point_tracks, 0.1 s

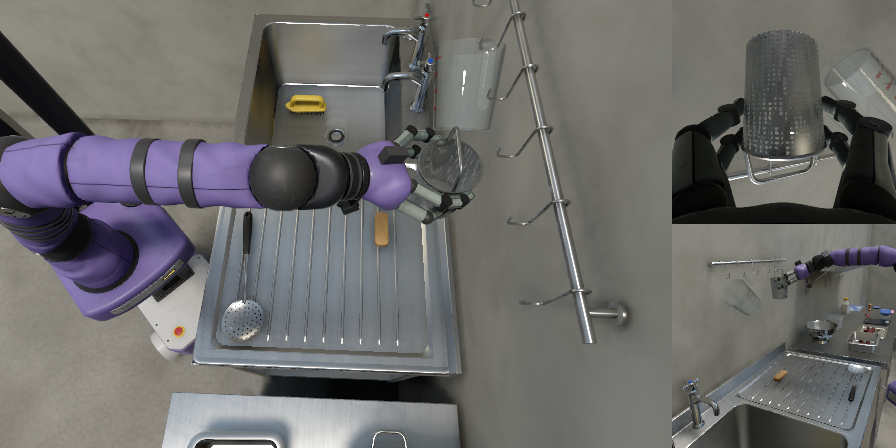R 156 -73 564, 86 -8 50, -31 -87 39, 74, tips 18 -45 147, 18 45 147, -18 46 146, -18 -48 147. Camera 965, 0 -41 -91
0: (375.1, 174.8, 0.505)
1: (455.4, 200.4, 0.546)
2: (428.8, 147.7, 0.583)
3: (0.018, -0.045, 0.147)
4: (0.018, 0.045, 0.147)
5: (-0.018, 0.046, 0.146)
6: (-0.018, -0.048, 0.147)

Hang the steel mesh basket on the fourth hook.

0: (374.7, 175.6, 0.506)
1: (453.0, 196.2, 0.549)
2: (430.6, 152.0, 0.580)
3: (0.018, -0.027, 0.145)
4: (0.018, 0.019, 0.143)
5: (-0.018, 0.018, 0.142)
6: (-0.018, -0.019, 0.143)
